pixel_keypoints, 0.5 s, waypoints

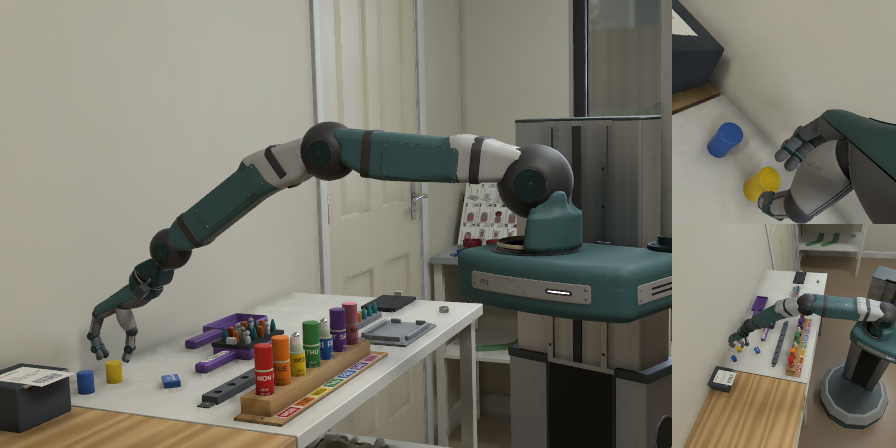R -416 243 1695, -3 99 15, -94 -8 34, 38, tips 15 20 124, 21 73 126, 4 73 125. Base. Camera 487, -4 -99 -12

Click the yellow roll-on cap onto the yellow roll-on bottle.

R279615502294711501264706502t500500500i501501500m500500500 B500500500
